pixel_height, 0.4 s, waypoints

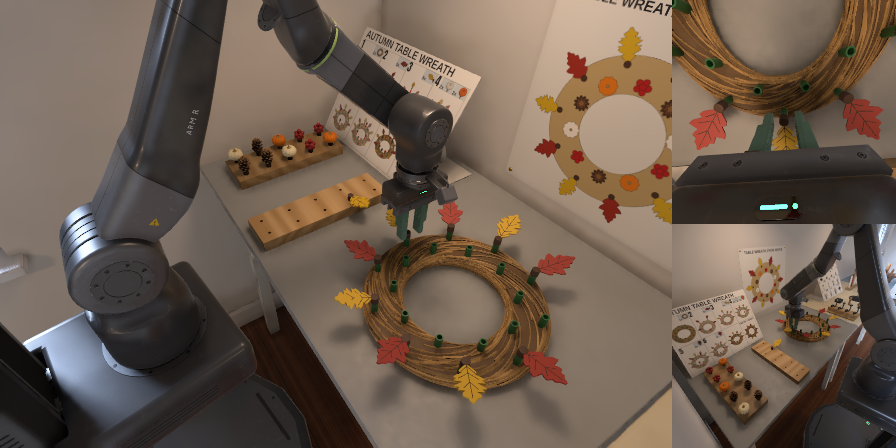R 125 540 571, 1 100 0, -88 1 -48, 28. Base. Camera 618, -2 67 74, 100 3 0

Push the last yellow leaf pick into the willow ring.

R388198109499500501500 B500500500
